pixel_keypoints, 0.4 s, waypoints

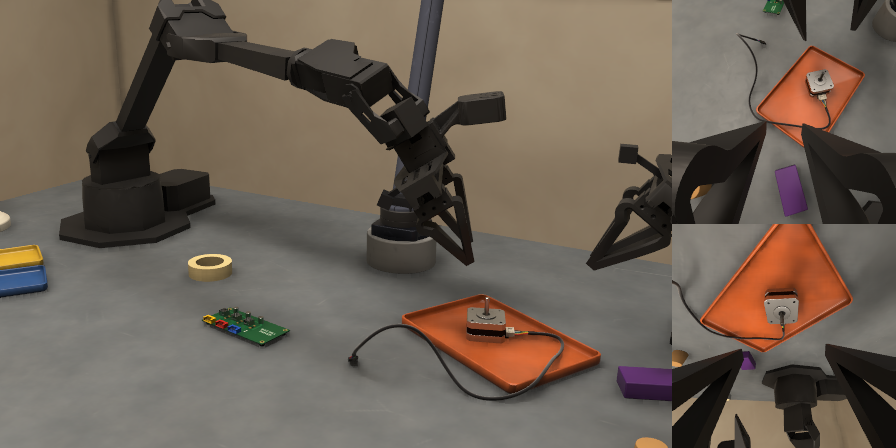R 144 21 820, 54 82 17, 16 -30 94, 66. L 255 31 709, -56 70 44, 43 -22 88, 28. Camera 382, 0 -95 -31

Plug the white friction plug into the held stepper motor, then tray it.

R565366492624521491624486492 L857410500767539497762556502
